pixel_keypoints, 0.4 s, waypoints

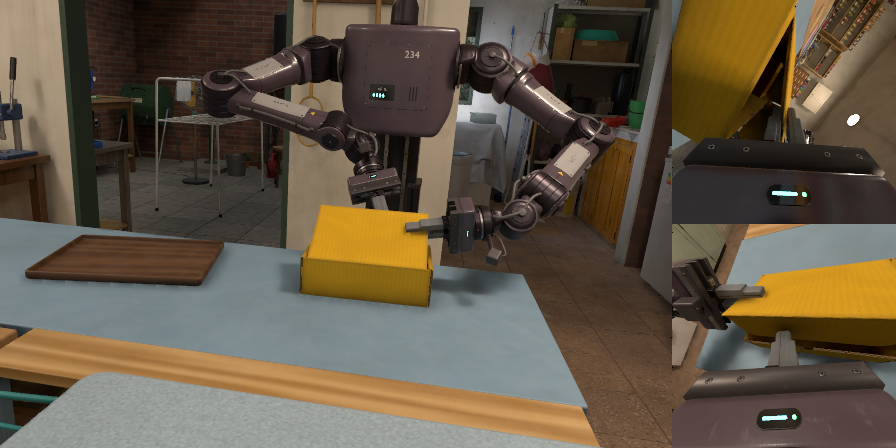R 105 -3 1113, 21 85 -49, -97 22 -4, 0. L 151 13 1041, -99 10 8, -13 -73 -67, 8. Base. Camera 1200, 6 -96 -26

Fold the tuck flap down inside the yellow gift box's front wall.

R533441506552505504540509504 L633505510573508511573519505 B500500500
